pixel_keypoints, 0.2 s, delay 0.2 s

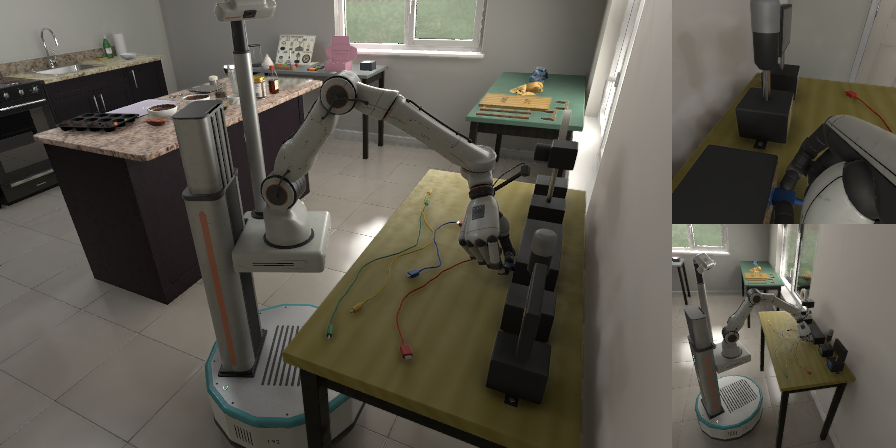R 440 115 1102, 47 87 18, -56 45 -70, 2, tips 22 50 154, 26 82 157, 9 64 89, -15 61 79, -31 60 72. Base. Camera 681, -4 -87 -49

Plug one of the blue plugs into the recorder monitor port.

R656506496675565495674569500t505518492i504480490m500500500r500500500l501500500 B500500500
